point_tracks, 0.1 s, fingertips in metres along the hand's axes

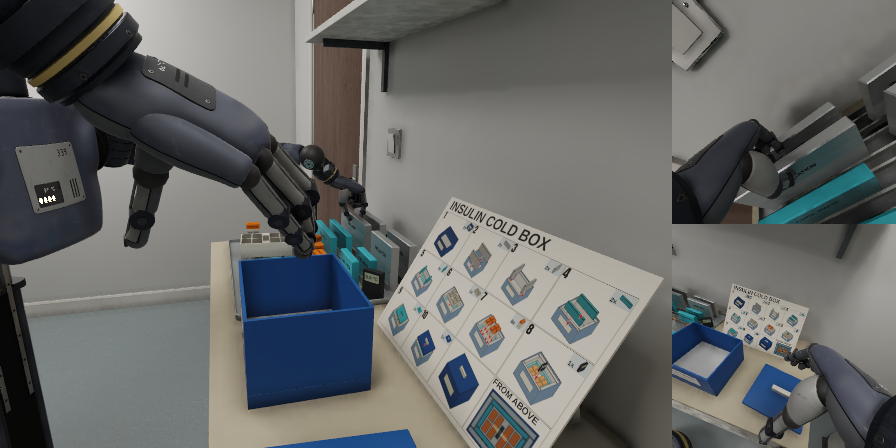R -89 4 316, -11 77 63, 97 -6 25, 96, tips 15 -12 123, 21 106 124, 4 106 125, -13 107 122, -28 104 102. L 58 -25 1263, 12 94 31, -95 20 -23, 8, tips 15 -30 124, 15 -64 125, 6 -43 73, -10 -40 65, -21 -39 59. Base. Camera 435, 2 -96 -27
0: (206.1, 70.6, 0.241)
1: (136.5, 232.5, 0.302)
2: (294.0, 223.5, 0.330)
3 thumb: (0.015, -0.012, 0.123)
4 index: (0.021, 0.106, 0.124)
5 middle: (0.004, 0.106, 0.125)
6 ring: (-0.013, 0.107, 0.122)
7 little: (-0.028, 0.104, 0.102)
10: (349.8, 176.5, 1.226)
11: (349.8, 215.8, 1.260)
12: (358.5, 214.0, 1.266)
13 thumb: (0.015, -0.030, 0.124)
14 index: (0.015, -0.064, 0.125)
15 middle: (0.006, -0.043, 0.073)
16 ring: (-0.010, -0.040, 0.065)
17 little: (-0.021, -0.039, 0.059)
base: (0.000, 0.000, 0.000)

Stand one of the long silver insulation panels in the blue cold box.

0: (206.4, 70.8, 0.241)
1: (136.7, 232.7, 0.302)
2: (294.2, 223.6, 0.330)
10: (349.9, 175.9, 1.226)
11: (351.1, 214.9, 1.260)
12: (357.3, 213.7, 1.265)
13 thumb: (0.016, -0.041, 0.121)
14 index: (0.017, -0.053, 0.122)
15 middle: (0.006, -0.043, 0.070)
16 ring: (-0.010, -0.040, 0.062)
17 little: (-0.020, -0.039, 0.056)
